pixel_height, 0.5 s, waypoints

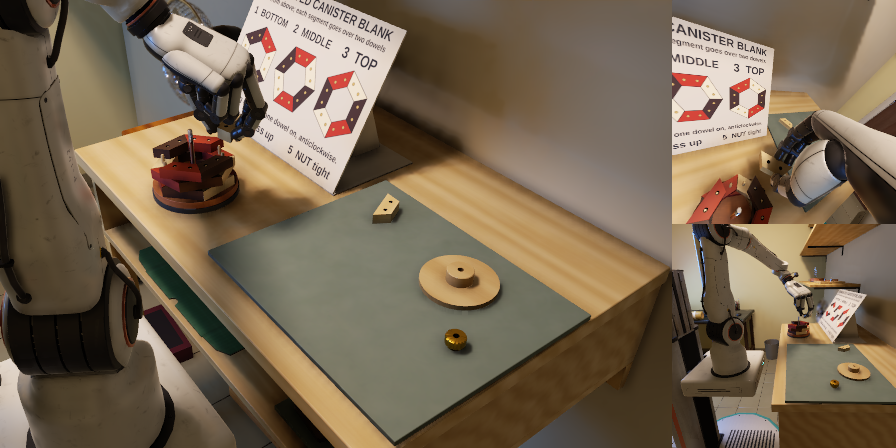R -165 506 994, 3 99 16, 99 -1 -15, 21, tips 21 45 176, 33 88 178, 9 88 177, -15 61 79, -31 59 72. Base. Camera 661, 1 57 82, 100 -2 0

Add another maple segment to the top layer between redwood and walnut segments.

R221115150501457501485t501513496i499493498m500495498r500500500l501500500 B500500500
